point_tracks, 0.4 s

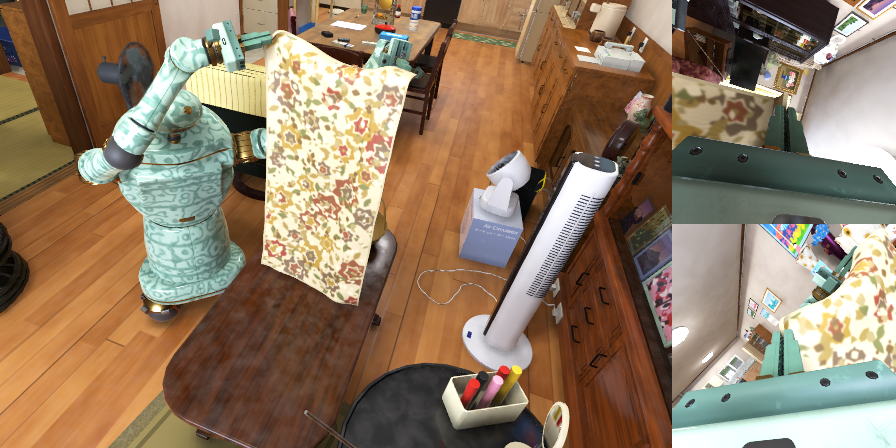R -178 -474 1030, 92 -32 20, 35 92 -14, 3. L 170 -376 989, 12 53 -84, 21 -84 -50, 4. Camera 1598, 9 -78 -62
0: (219.0, 48.0, 1.006)
1: (263.8, 33.2, 1.032)
2: (266.7, 40.9, 1.029)
10: (392.9, 60.1, 1.090)
11: (405.9, 64.7, 0.983)
12: (403.0, 74.5, 0.995)

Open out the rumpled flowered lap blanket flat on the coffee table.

0: (219.0, 48.0, 1.006)
1: (263.9, 33.5, 1.032)
2: (266.5, 40.2, 1.029)
10: (392.8, 60.0, 1.090)
11: (405.7, 65.2, 0.984)
12: (403.3, 73.6, 0.994)
